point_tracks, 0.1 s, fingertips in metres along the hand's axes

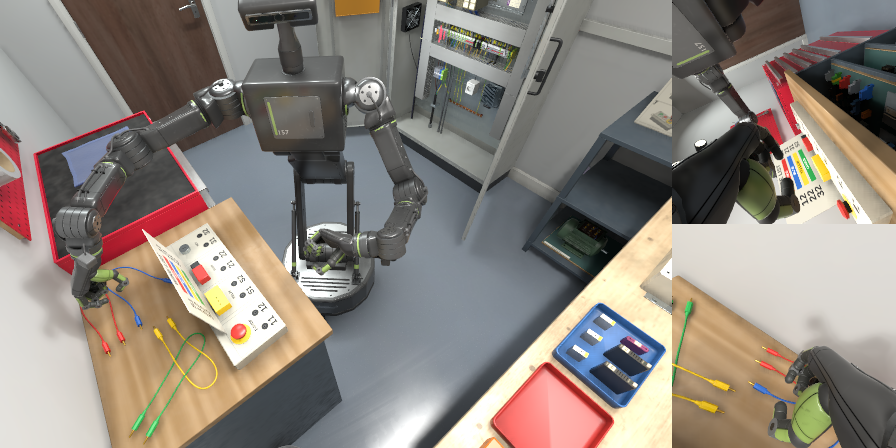R -558 183 807, 34 56 76, -73 66 -17, 15, tips 17 26 106, 17 69 107, 6 44 75, -10 40 66, -21 39 60. L -74 101 820, -80 60 -1, 50 65 -57, 15, tips 17 -26 106, 17 -68 108, 6 -44 74, -10 -40 66, -22 -39 60. Base. Camera 1724, -7 -62 -78
0: (69.6, 274.3, 0.717)
1: (121.1, 290.3, 0.810)
2: (109.4, 299.9, 0.805)
3 thumb: (0.017, 0.026, 0.106)
4 index: (0.017, 0.069, 0.107)
5 middle: (0.006, 0.044, 0.075)
6 ring: (-0.010, 0.040, 0.066)
7 little: (-0.021, 0.039, 0.060)
10: (343.6, 234.2, 0.821)
11: (309.4, 267.0, 0.810)
12: (303.4, 257.2, 0.830)
13 thumb: (0.017, -0.026, 0.106)
14 index: (0.017, -0.068, 0.108)
15 middle: (0.006, -0.044, 0.074)
16 ring: (-0.010, -0.040, 0.066)
17 little: (-0.022, -0.039, 0.060)
base: (0.000, 0.000, 0.000)

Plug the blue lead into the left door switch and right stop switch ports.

0: (78.8, 284.1, 0.757)
1: (126.8, 298.4, 0.851)
2: (115.6, 307.7, 0.845)
4 index: (0.017, 0.068, 0.107)
7 little: (-0.021, 0.039, 0.059)
10: (343.7, 234.3, 0.822)
11: (309.5, 267.1, 0.810)
12: (303.5, 257.3, 0.830)
13 thumb: (0.017, -0.026, 0.107)
17 little: (-0.021, -0.039, 0.060)
